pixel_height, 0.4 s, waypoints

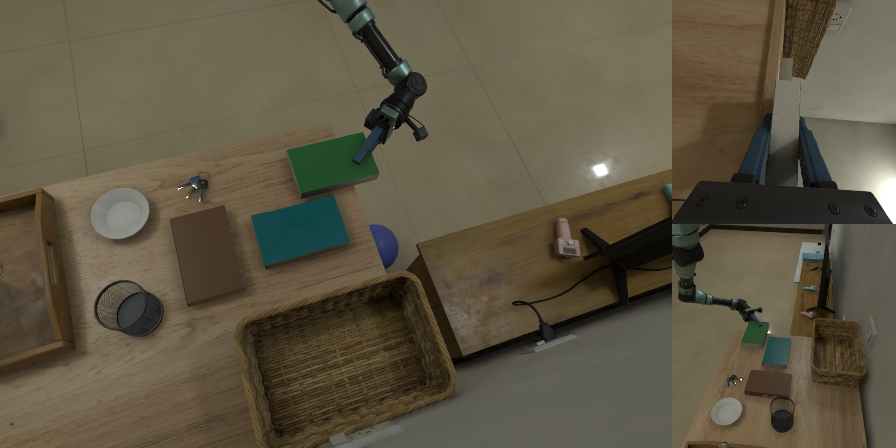R 108 803 457, -53 -1 -85, 0 -100 0, 28. Camera 817, 7 93 36, 100 -8 0

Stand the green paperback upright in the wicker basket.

R348156070500512489472
